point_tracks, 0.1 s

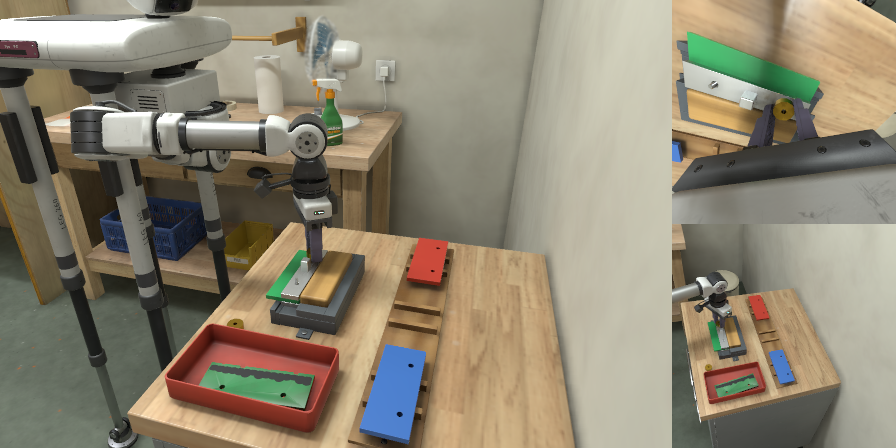R -41 51 899, 3 89 46, -28 -44 86, 27. Base. Camera 522, -2 -89 -46
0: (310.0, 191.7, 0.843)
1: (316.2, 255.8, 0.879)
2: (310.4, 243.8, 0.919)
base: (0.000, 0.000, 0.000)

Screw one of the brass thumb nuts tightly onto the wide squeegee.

0: (310.2, 192.3, 0.843)
1: (322.1, 257.1, 0.876)
2: (304.9, 243.5, 0.922)
